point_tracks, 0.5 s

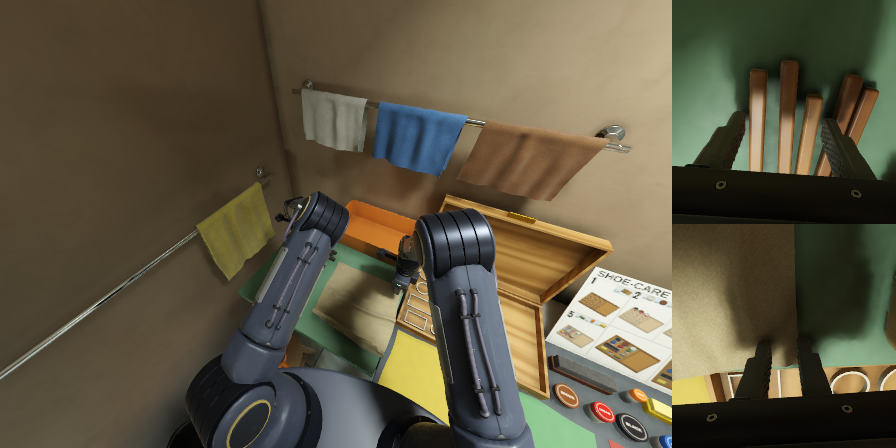R 220 227 795, 0 70 71, 45 -63 63, 22. L -130 100 907, 1 68 73, 49 -64 59, 67. Base. Head 15 45. Camera 736, 0 -71 -71
0: (404.5, 267.9, 0.709)
1: (395.3, 291.8, 0.782)
2: (398.6, 282.1, 0.808)
10: (299.2, 228.0, 0.819)
11: (308.9, 240.4, 0.932)
12: (296.5, 255.5, 0.881)
base: (0.000, 0.000, 0.000)
head: (0.260, 0.787)

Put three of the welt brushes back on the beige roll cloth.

0: (404.6, 268.5, 0.712)
1: (395.2, 291.9, 0.785)
2: (398.2, 283.0, 0.810)
10: (307.6, 232.9, 0.814)
11: (315.9, 245.9, 0.925)
12: (304.0, 260.5, 0.874)
base: (0.000, 0.000, -0.001)
head: (0.263, 0.786)
